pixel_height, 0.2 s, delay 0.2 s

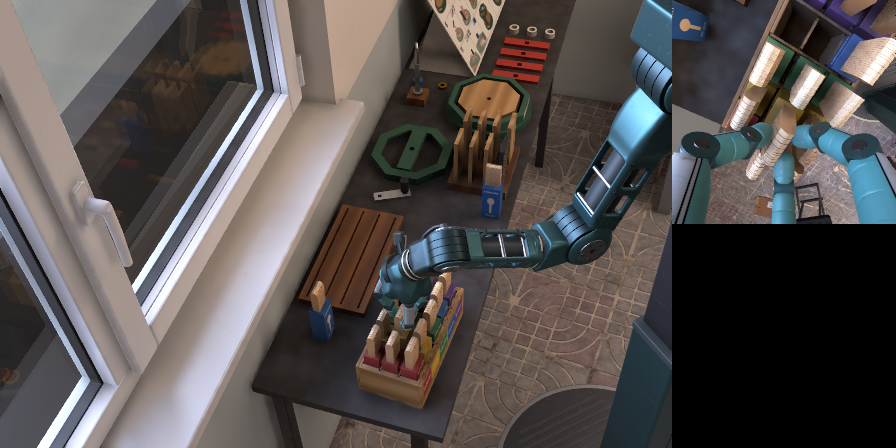R 10 1338 993, -7 100 3, 91 7 -42, 18, tips 0 -19 152, 14 8 151, -14 8 150. Base. Camera 1527, -7 73 68, 100 9 0

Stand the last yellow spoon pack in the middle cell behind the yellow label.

R403321165500500500485t500517492i497489497m503490497 B500500500
